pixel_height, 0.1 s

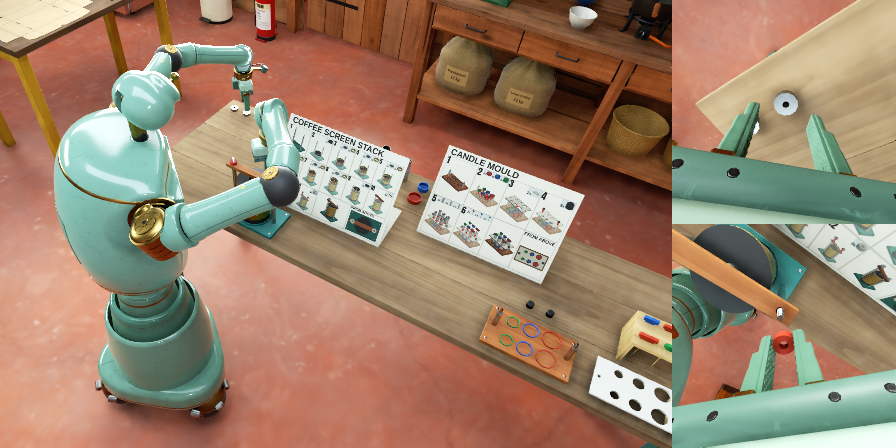R -112 1046 1145, 0 100 0, 96 0 28, 21. L -274 1236 1757, 0 100 1, 30 1 -95, 52. Base. Camera 1290, 5 74 67, 100 -7 0

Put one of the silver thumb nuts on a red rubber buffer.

R272170238500500500480 L246107033500502500500 B500500500
